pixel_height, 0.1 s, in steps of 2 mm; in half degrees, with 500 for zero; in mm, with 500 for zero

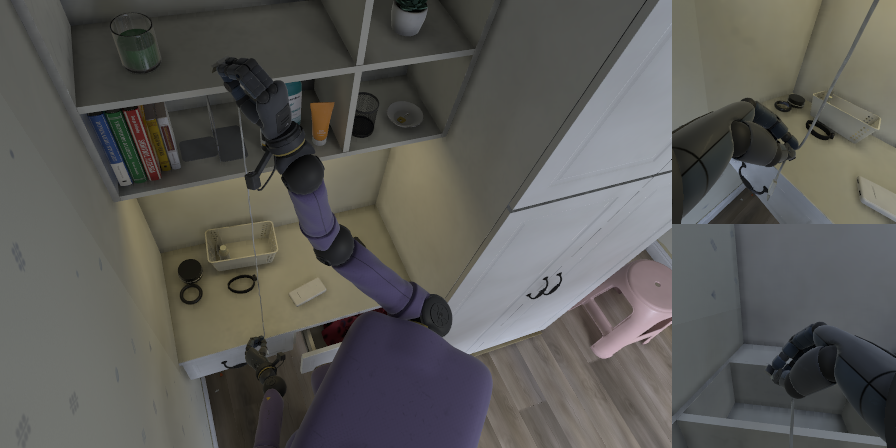R -116 465 567, -79 -37 49, 31 -93 -19, 0, tips 18 36 104, 26 49 106, 7 50 106. L -108 1536 540, 20 58 79, 97 0 -24, 0, tips 17 -36 106, 26 -43 107, 7 -43 107. Camera 1688, 8 83 55, 100 -9 0

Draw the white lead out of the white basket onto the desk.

R227072612500500500500t501517492i500488493m500495497 L260341076500500500525t500519499i500479500m500481500
